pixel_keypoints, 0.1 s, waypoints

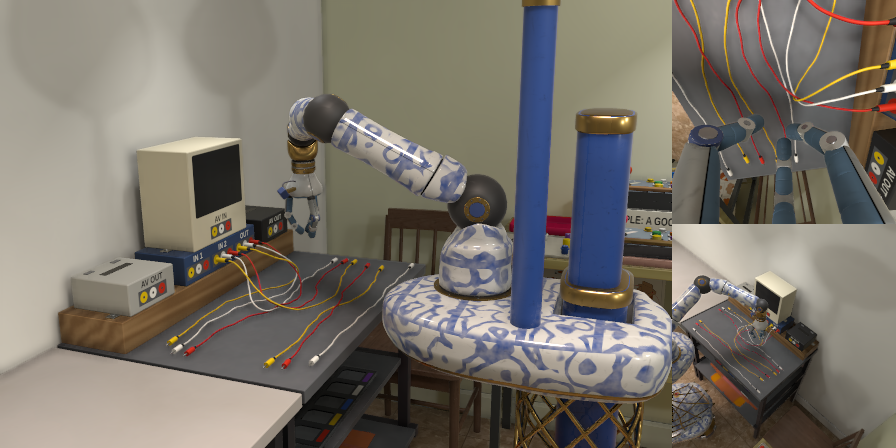R -77 12 1805, 2 95 30, -47 -25 85, 22, tips 0 -34 147, 10 5 146, -10 6 146. Base. Camera 608, -2 -97 -25

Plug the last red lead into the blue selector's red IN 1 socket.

R478436514483507512479502510t500500499i500500500m500500500 B500499500
